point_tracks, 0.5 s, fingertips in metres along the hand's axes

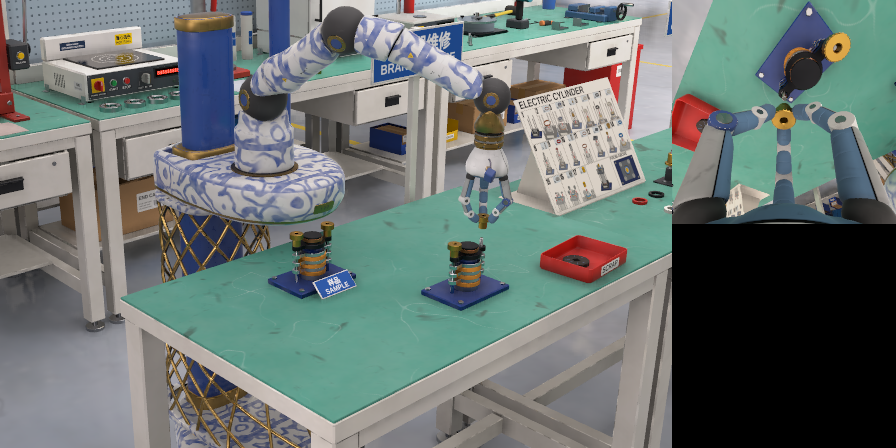R 308 -19 2016, -1 94 35, -82 -21 54, 22, tips 0 -19 146, 16 10 146, -16 9 146. Base. Camera 848, 1 -94 -35
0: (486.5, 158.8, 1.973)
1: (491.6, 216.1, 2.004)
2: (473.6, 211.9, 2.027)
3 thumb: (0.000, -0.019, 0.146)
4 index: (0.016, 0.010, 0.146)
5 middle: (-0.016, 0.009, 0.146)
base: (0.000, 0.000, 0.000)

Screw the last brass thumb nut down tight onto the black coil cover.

0: (485.6, 164.9, 1.974)
1: (487.8, 221.1, 2.011)
2: (475.4, 219.1, 2.021)
3 thumb: (0.000, -0.008, 0.141)
4 index: (0.003, 0.002, 0.138)
5 middle: (0.000, 0.000, 0.138)
